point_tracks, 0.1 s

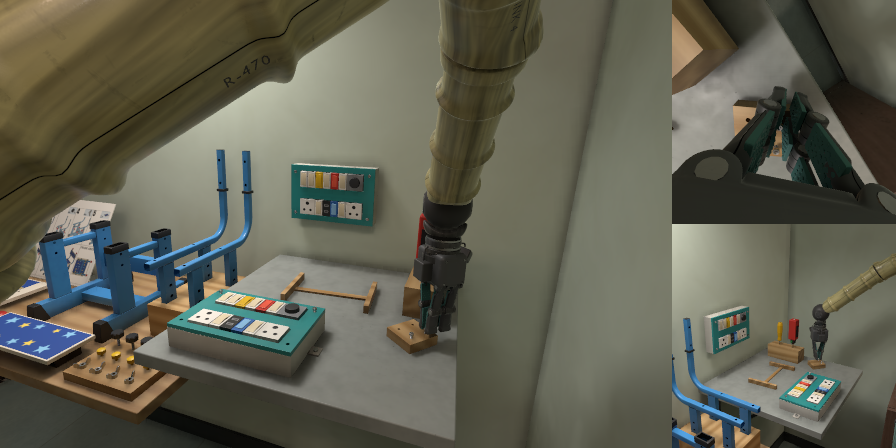R 193 189 693, -2 97 25, 32 24 -91, 8. Base. Camera 394, 3 -97 -25
0: (440.0, 262.3, 0.663)
1: (430.0, 316.9, 0.706)
2: (438.3, 324.0, 0.680)
base: (0.000, 0.000, 0.000)

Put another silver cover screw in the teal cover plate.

0: (440.2, 258.3, 0.661)
1: (430.4, 313.4, 0.703)
2: (438.3, 320.1, 0.679)
